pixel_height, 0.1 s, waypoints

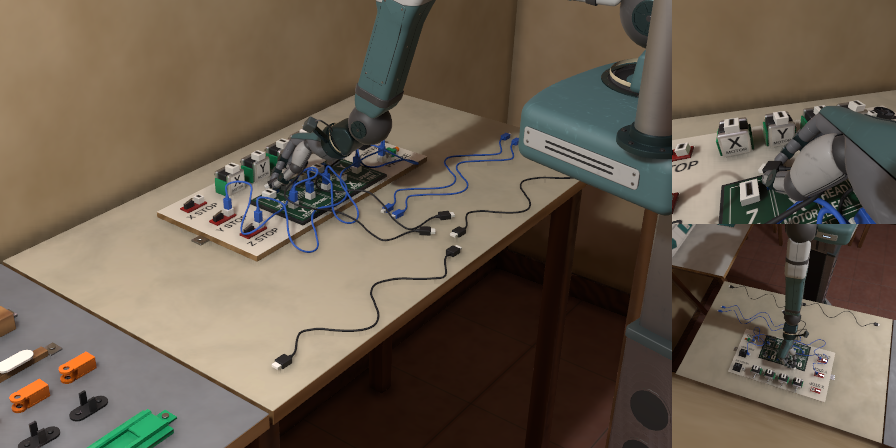R -114 829 1653, -62 77 -15, -25 -2 97, 4, tips 18 33 124, 16 60 126, 7 44 65. Base. Camera 867, 0 49 87, 100 1 0

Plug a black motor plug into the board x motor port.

R277182031500500499496t498510497i502489497m500500499 B500500500
